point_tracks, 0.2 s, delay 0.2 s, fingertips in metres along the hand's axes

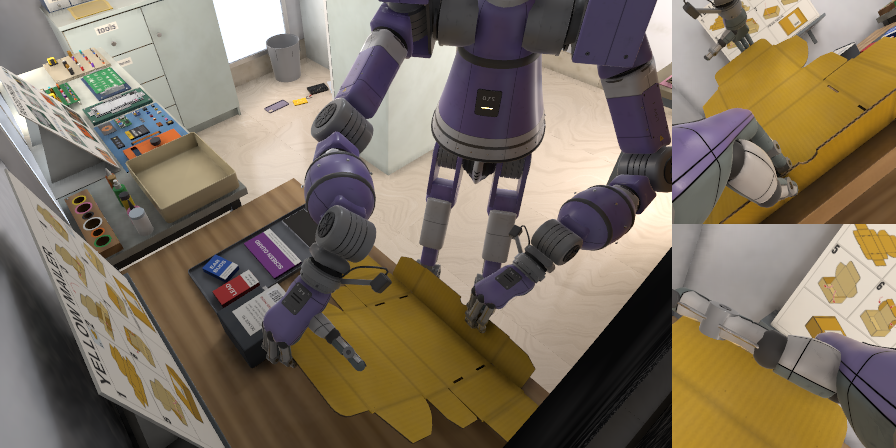R -67 215 734, -8 79 61, -73 37 -57, 7, tips 123 19 41, 21 42 117, 5 40 110, -10 40 109. L 280 194 949, -25 80 54, 83 -11 55, 0, tips 15 -37 124, 21 -50 126, 4 -50 124, -12 -46 122. Base. Camera 883, -8 -70 -71
0: (294.4, 307.2, 0.661)
1: (299.1, 354.3, 0.741)
2: (285.7, 363.5, 0.726)
3 thumb: (0.123, 0.019, 0.041)
4 index: (0.021, 0.042, 0.117)
5 middle: (0.005, 0.040, 0.110)
6 ring: (-0.010, 0.040, 0.109)
10: (498.1, 274.1, 0.884)
11: (475.4, 316.7, 0.955)
12: (468.9, 318.9, 0.944)
13 thumb: (0.015, -0.037, 0.124)
14 index: (0.021, -0.050, 0.126)
15 middle: (0.004, -0.050, 0.124)
16 ring: (-0.012, -0.046, 0.122)
base: (0.000, 0.000, 0.000)

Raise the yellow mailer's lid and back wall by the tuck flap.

0: (296.6, 307.7, 0.660)
1: (299.9, 355.6, 0.740)
2: (286.8, 364.5, 0.724)
4 index: (0.019, 0.040, 0.114)
5 middle: (0.005, 0.040, 0.109)
6 ring: (-0.011, 0.040, 0.109)
10: (487.5, 284.6, 0.873)
11: (472.3, 323.7, 0.952)
12: (465.0, 327.6, 0.942)
13 thumb: (0.015, -0.034, 0.124)
14 index: (0.021, -0.054, 0.125)
15 middle: (0.004, -0.053, 0.124)
16 ring: (-0.012, -0.050, 0.122)
